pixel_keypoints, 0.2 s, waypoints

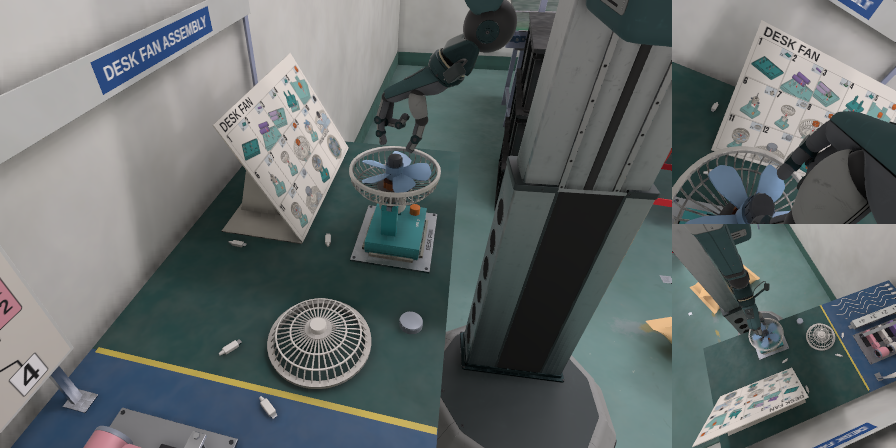R 112 -152 780, -9 87 48, -81 -34 47, 25, tips 15 19 124, 15 74 126, 6 43 74. Base. Camera 608, -4 -78 -63

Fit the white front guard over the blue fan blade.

R556303439556412451529401442t500498500i500503500m500500500 B500500500
